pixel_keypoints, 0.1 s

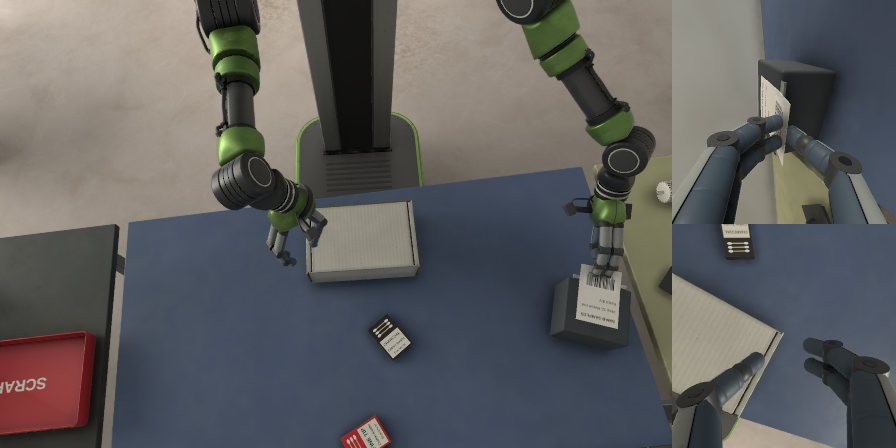R -69 48 919, 8 67 74, -80 49 -35, 40, tips 0 -29 145, 12 28 146, -12 28 146. L 528 88 933, -9 100 4, 18 -2 98, 0, tips 0 8 146, 12 -9 148, -12 -8 147. Base. Camera 1016, -8 -37 -92

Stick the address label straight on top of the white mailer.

R455472500477523501451548499t500500500i500500500m500500500 L768476500759564503765566497t500494497i500503498m500504498 B500500500
